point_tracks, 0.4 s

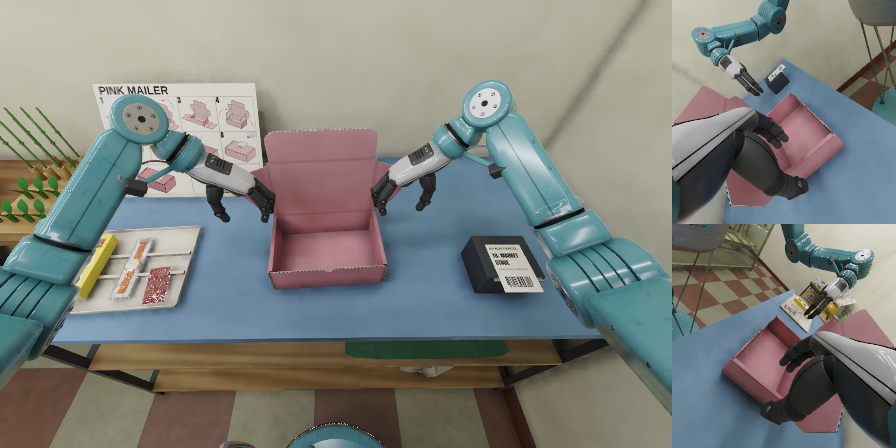R 133 -35 554, 0 64 76, -100 6 -4, 60, tips 15 9 124, 22 85 125, 4 84 126. L -179 -16 539, 0 64 77, -100 5 -4, 60, tips 15 -9 125, 22 -84 125, 4 -84 126. Base. Head 0 50. Camera 574, 0 -64 -77
0: (413.5, 156.8, 0.462)
1: (420.1, 204.9, 0.556)
2: (380.9, 207.0, 0.552)
3: (0.015, 0.009, 0.124)
4: (0.022, 0.085, 0.125)
5: (0.004, 0.084, 0.126)
10: (225.2, 166.0, 0.447)
11: (223.4, 215.8, 0.537)
12: (264.7, 213.8, 0.540)
13: (0.015, -0.009, 0.125)
14: (0.022, -0.084, 0.125)
15: (0.004, -0.084, 0.126)
base: (0.000, 0.000, 0.000)
head: (0.000, 0.871)

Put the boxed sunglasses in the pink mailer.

0: (418.6, 164.9, 0.460)
1: (423.3, 209.5, 0.557)
2: (384.1, 211.2, 0.554)
4: (0.022, 0.084, 0.125)
5: (0.004, 0.085, 0.126)
10: (219.7, 167.0, 0.445)
11: (218.5, 217.8, 0.534)
12: (260.4, 213.6, 0.541)
13: (0.015, -0.008, 0.124)
14: (0.021, -0.085, 0.126)
15: (0.005, -0.085, 0.125)
base: (0.000, 0.000, -0.001)
head: (0.002, 0.870)
